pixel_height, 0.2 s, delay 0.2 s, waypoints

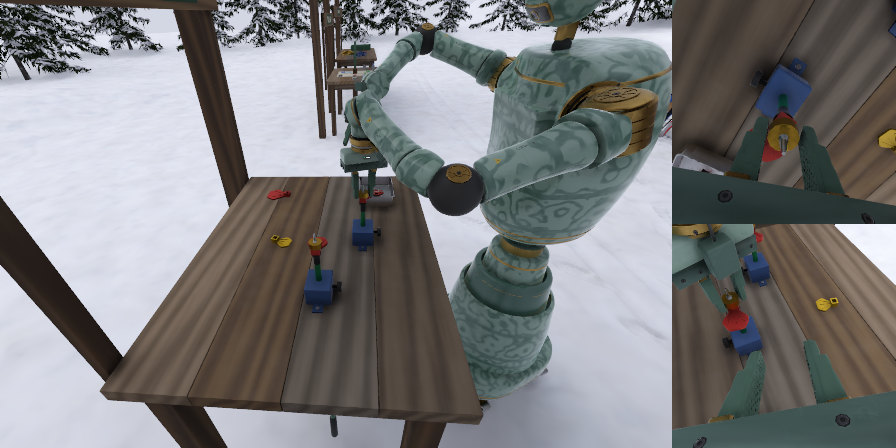R 40 311 879, -36 63 -69, -93 -18 32, 38. L 56 388 714, -1 100 0, -97 -1 -24, 31. Base. Camera 546, -2 56 83, 100 4 0

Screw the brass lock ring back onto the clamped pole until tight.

R353143234 L362192156500499500517 B500500500
